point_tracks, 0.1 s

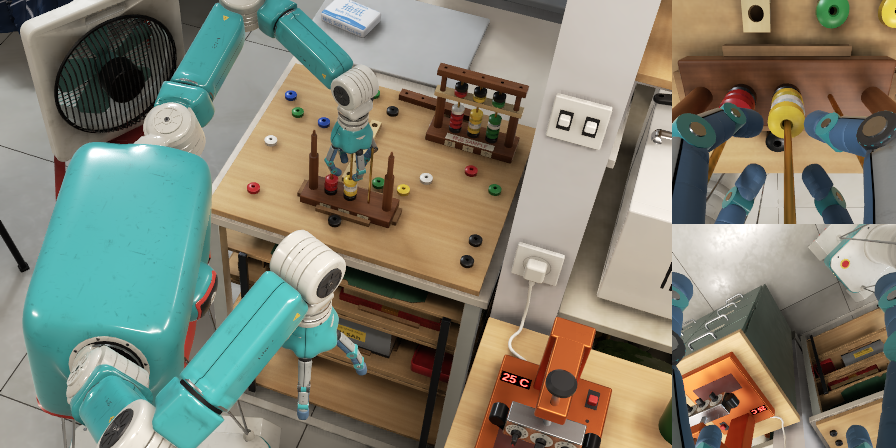R -39 190 1353, -2 65 76, 6 -76 65, 126, tips 0 -73 123, 72 0 123, 0 72 123, -72 0 123. L 29 -116 2041, -3 65 76, 91 -29 29, 38, tips 0 25 123, 26 0 123, 0 -26 124, -26 0 123. Base. Camera 2349, 3 -65 -76
0: (306.7, 311.8, 1.262)
1: (302.1, 411.2, 1.306)
2: (310.5, 319.4, 1.401)
3: (0.000, -0.073, 0.123)
4: (0.072, 0.000, 0.123)
5: (0.000, 0.072, 0.123)
6: (-0.072, 0.000, 0.123)
10: (351.7, 122.9, 1.950)
11: (362.0, 162.0, 2.049)
12: (336.3, 169.8, 2.032)
13: (0.000, 0.025, 0.123)
14: (0.026, 0.000, 0.123)
15: (0.000, -0.026, 0.124)
16: (-0.026, 0.000, 0.123)
base: (0.000, 0.000, 0.000)

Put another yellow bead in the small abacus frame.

0: (306.8, 311.8, 1.262)
1: (302.1, 411.3, 1.306)
2: (310.6, 319.4, 1.401)
10: (351.7, 120.8, 1.946)
11: (362.1, 160.1, 2.045)
12: (336.1, 168.0, 2.028)
13: (0.000, 0.026, 0.123)
